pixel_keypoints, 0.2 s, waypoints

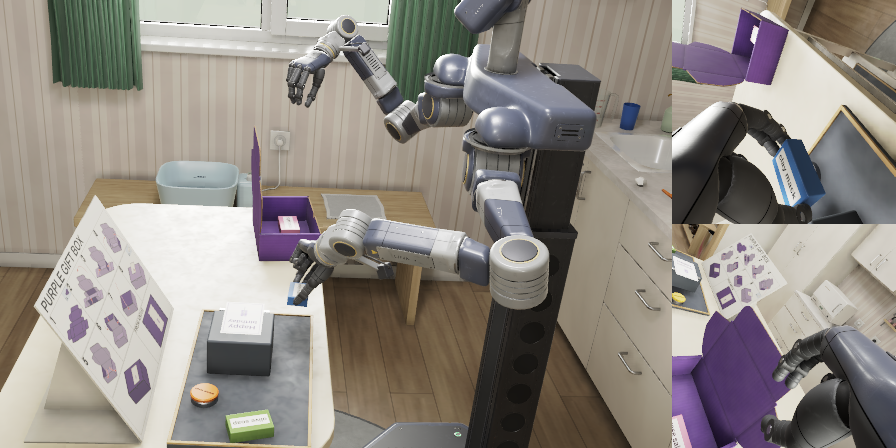R -86 -317 1992, -27 95 14, -53 -3 -85, 34, tips 15 22 124, 23 71 125, 6 72 125, -10 40 65, -21 39 59. L -71 131 1545, -56 74 37, -4 42 -90, 55, tips 15 -12 124, 24 -81 125, 7 -82 125, -10 -42 56, -22 -41 51. Base. Camera 1747, 7 -90 -43

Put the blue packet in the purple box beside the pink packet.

R478247500473317502459312498t500500500i500499500r500500499l500500499 L496515528462588534465567524t501481498i499510499m500508498r500501501l500500500 B500500500
